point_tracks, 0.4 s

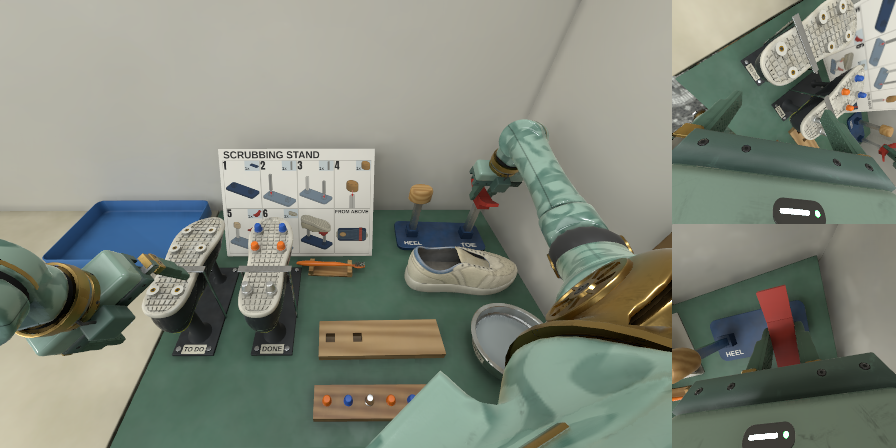R 398 -79 776, 2 47 88, 100 4 -4, 29. L -275 117 412, 3 31 95, 67 -72 21, 110. Base. Head -38 42. Camera 1424, 0 -74 -67
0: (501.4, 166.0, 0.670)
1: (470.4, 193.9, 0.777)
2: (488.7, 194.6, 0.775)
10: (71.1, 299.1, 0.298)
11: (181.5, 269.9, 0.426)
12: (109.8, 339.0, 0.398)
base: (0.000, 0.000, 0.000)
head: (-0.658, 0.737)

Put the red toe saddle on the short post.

0: (498.7, 170.6, 0.679)
1: (470.1, 197.7, 0.786)
2: (484.7, 198.2, 0.784)
10: (70.7, 299.3, 0.298)
11: (181.3, 270.0, 0.425)
12: (109.6, 339.2, 0.398)
